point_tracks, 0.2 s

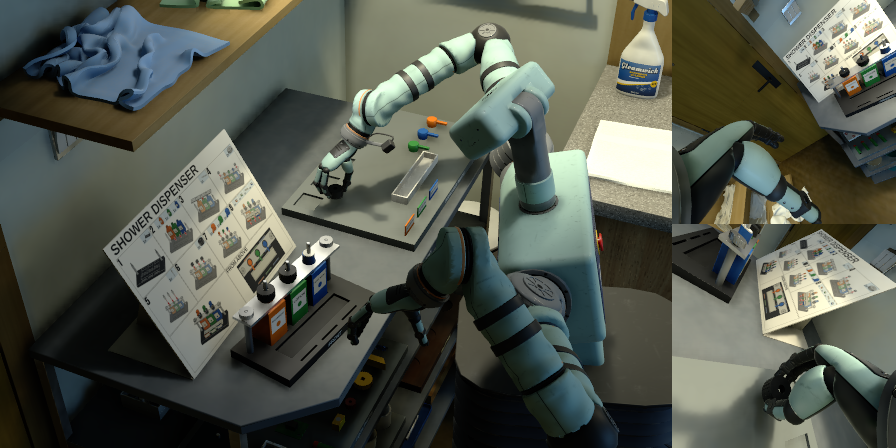R -1 -75 2148, 2 79 61, -91 26 -31, 26, tips 13 20 104, 20 58 105, 5 59 105. L 79 166 1436, 2 79 61, 99 7 -13, 81, tips 13 10 103, 18 -89 104, 3 -90 105. Base. Camera 1329, -2 -79 -61
0: (333.4, 143.1, 2.074)
1: (344.1, 186.3, 2.155)
2: (325.0, 191.6, 2.141)
3: (0.013, 0.020, 0.104)
4: (0.020, 0.058, 0.105)
5: (0.005, 0.059, 0.105)
10: (389.5, 274.4, 1.362)
11: (423.0, 339.5, 1.429)
12: (354.6, 333.5, 1.442)
13: (0.013, 0.010, 0.103)
14: (0.018, -0.089, 0.104)
15: (0.003, -0.090, 0.105)
base: (0.000, 0.000, 0.000)

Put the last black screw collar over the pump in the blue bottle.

0: (328.9, 147.6, 2.022)
1: (336.6, 192.4, 2.102)
2: (324.0, 196.7, 2.090)
3: (0.014, 0.035, 0.100)
4: (0.019, 0.051, 0.103)
5: (0.005, 0.050, 0.103)
10: (389.2, 274.6, 1.362)
11: (422.7, 339.6, 1.429)
12: (354.4, 333.6, 1.442)
